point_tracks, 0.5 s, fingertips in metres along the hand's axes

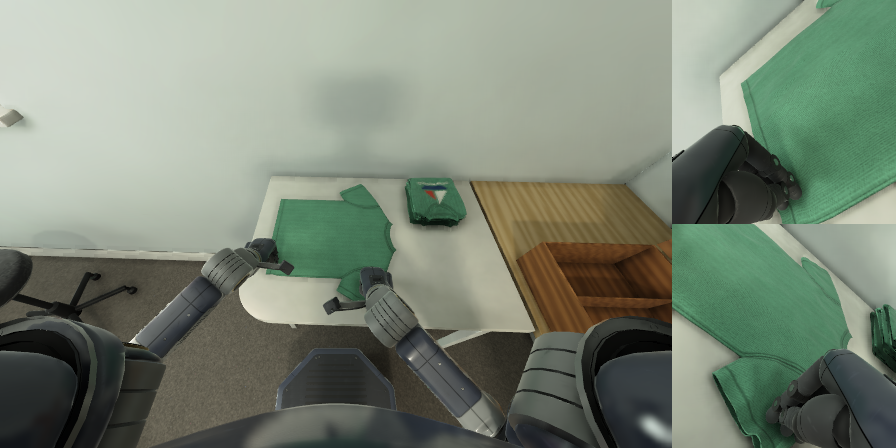R 80 187 610, 0 59 81, 3 -81 59, 0, tips 14 56 121, 22 50 126, 3 47 125, -12 47 122, -28 49 109. L -186 118 660, 0 58 81, -3 81 -58, 0, tips 14 -56 121, 22 -50 125, 5 -49 125, -13 -47 122, -28 -48 110. Base. Head 0 54. Camera 1420, 0 -59 -81
0: (370.0, 273.9, 0.513)
1: (364.5, 295.4, 0.604)
2: (364.2, 288.1, 0.616)
3 thumb: (0.014, 0.056, 0.121)
4 index: (0.022, 0.050, 0.126)
5 middle: (0.003, 0.047, 0.125)
6 ring: (-0.012, 0.047, 0.122)
7 little: (-0.028, 0.049, 0.109)
10: (260.9, 242.2, 0.563)
11: (271.3, 266.3, 0.655)
12: (272.6, 260.1, 0.666)
13 thumb: (0.014, -0.056, 0.121)
14 index: (0.022, -0.050, 0.125)
15 middle: (0.005, -0.049, 0.125)
16 ring: (-0.013, -0.047, 0.122)
17 little: (-0.028, -0.048, 0.110)
base: (0.000, 0.000, 0.000)
head: (0.000, 0.943)

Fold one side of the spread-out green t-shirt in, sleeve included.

0: (370.6, 272.8, 0.508)
1: (364.9, 294.7, 0.599)
2: (364.6, 287.4, 0.611)
3 thumb: (0.021, 0.088, 0.100)
4 index: (0.018, 0.025, 0.112)
5 middle: (0.005, 0.035, 0.118)
10: (260.5, 240.8, 0.559)
11: (271.0, 265.3, 0.650)
12: (272.3, 259.1, 0.662)
13 thumb: (0.020, -0.086, 0.101)
14 index: (0.019, -0.027, 0.113)
15 middle: (0.005, -0.036, 0.118)
head: (-0.002, 0.943)
